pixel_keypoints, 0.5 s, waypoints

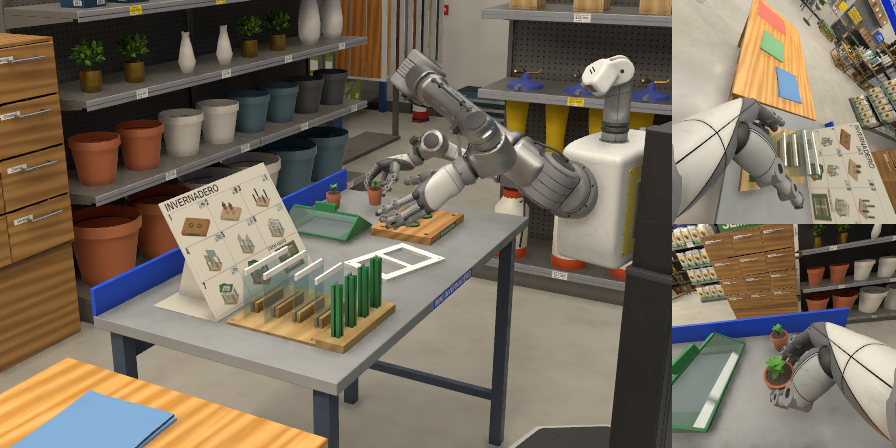R 126 -106 2765, -46 86 -21, -71 -22 67, 42, tips 14 21 134, 25 80 135, 7 79 135, -11 45 63. L 128 -59 1903, -70 15 70, 46 -66 60, 104, tips 9 10 133, 25 -112 135, 6 -113 135, -11 -113 131. Base. Camera 865, -1 -95 -32

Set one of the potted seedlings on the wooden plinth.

R556349487544399489534395485t501514498i499493499m500494498r500503497 L601443500570431500546486500 B500500500
